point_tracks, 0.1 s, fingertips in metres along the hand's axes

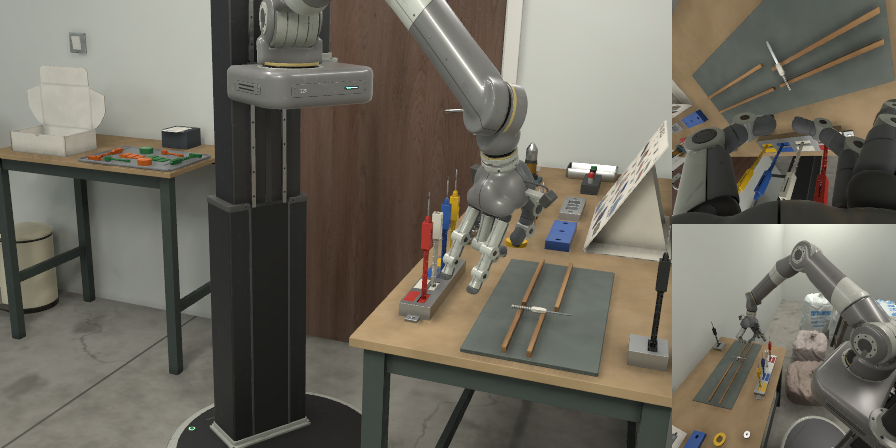R 305 43 1349, 21 80 56, -76 49 -43, 19, tips 0 -22 158, 30 124 158, 0 20 160, -30 125 157. Base. Camera 556, 2 -96 -28
0: (502.4, 191.0, 1.282)
1: (515.5, 241.9, 1.357)
2: (500.9, 253.0, 1.341)
3 thumb: (0.000, -0.022, 0.158)
4 index: (0.030, 0.124, 0.158)
5 middle: (0.000, 0.020, 0.160)
6 ring: (-0.030, 0.125, 0.157)
base: (0.000, 0.000, 0.000)

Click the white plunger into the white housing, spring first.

0: (517.8, 196.5, 1.295)
1: (524.8, 250.7, 1.366)
2: (512.5, 260.9, 1.344)
4 index: (0.030, 0.125, 0.157)
